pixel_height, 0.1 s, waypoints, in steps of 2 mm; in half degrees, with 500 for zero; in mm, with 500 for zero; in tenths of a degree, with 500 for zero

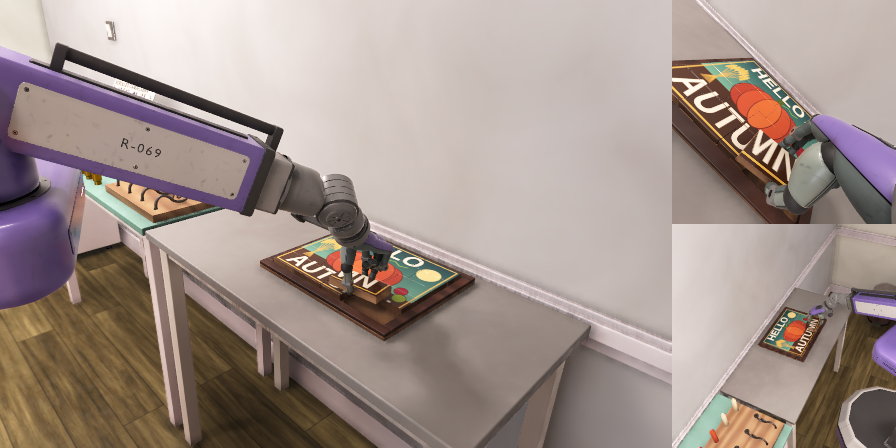R 56 465 803, -2 100 2, 60 0 80, 47, tips 15 17 122, 23 80 123, 6 78 123, -8 28 65, -16 31 56. Base. Camera 1258, 1 40 92, 100 -2 0

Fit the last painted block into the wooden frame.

R369289391499514499486t500510499i500499500m500491498r500500498l501500501 B500499500
